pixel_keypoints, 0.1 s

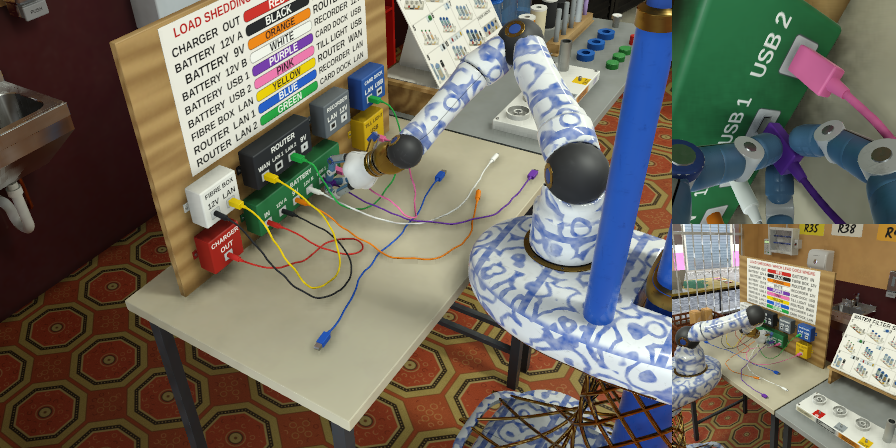R -9 -99 1654, -61 21 76, 50 85 17, 10, tips 0 -10 142, 13 5 145, -14 5 145. Base. Camera 975, -8 -80 -60

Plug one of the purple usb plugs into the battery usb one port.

R527417503491430503495441502t500510494i476489485m523490485 B500500500
